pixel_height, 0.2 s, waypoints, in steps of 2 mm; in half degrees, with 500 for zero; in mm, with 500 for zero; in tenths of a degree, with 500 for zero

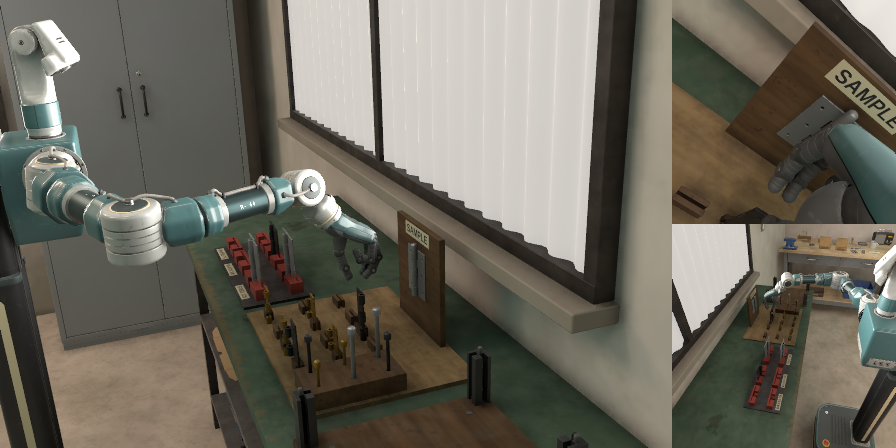R 9 564 1334, 1 100 0, 95 -1 32, 17, tips 15 31 125, 23 63 126, 6 63 126, -10 40 66, -21 39 59. Base. Camera 1490, -2 33 95, 100 6 0

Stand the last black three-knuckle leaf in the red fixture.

R358279456500500500501t500500500i500500500m500500500r500500500l500500500 B500500500
